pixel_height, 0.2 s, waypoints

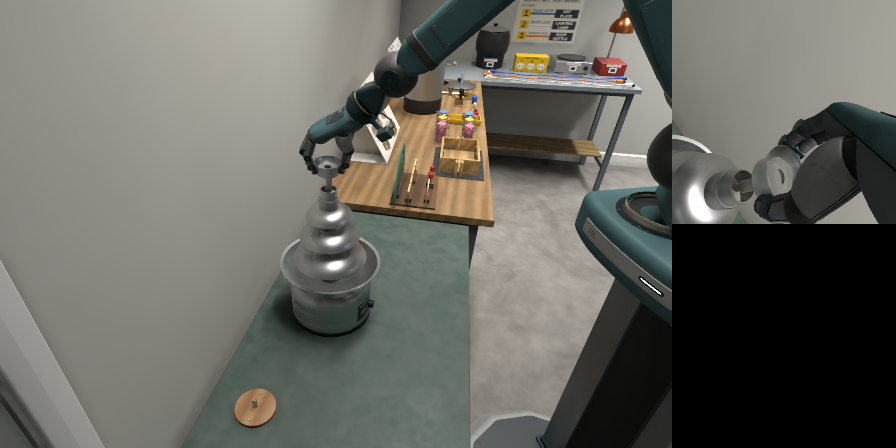R -20 385 800, -3 97 26, -99 -6 10, 38, tips 15 19 124, 24 72 125, 7 73 125. Base. Camera 785, 0 55 84, 100 1 0

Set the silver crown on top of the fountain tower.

R327167400497503499486t501520496i499490498m500489497 B500500500
